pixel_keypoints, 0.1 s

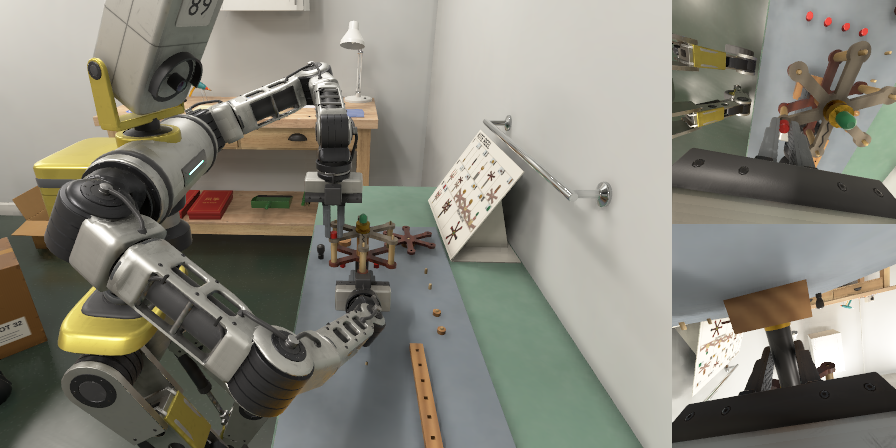R 58 118 985, 3 -31 95, -100 -2 3, 29. L -4 14 899, 0 90 45, 100 2 -3, 14. Base. Camera 1386, 0 -90 -44

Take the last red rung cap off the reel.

R526614500529576500520576500 L497418495501501496492500495 B500500500
